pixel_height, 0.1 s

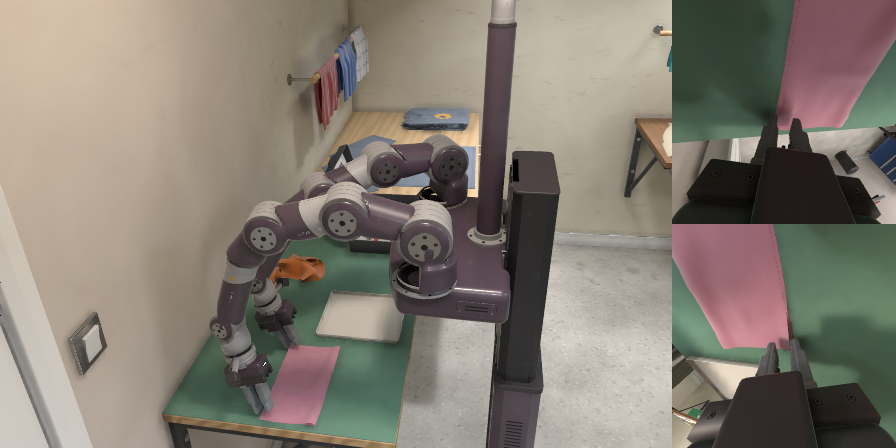R -177 1014 1260, 33 94 5, -93 32 20, 20. L -228 1015 1029, 27 94 -19, 93 -30 -20, 20. Base. Camera 1040, -3 47 88, 100 6 0

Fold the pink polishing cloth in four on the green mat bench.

R284335040501500506506 L255399039501500506506
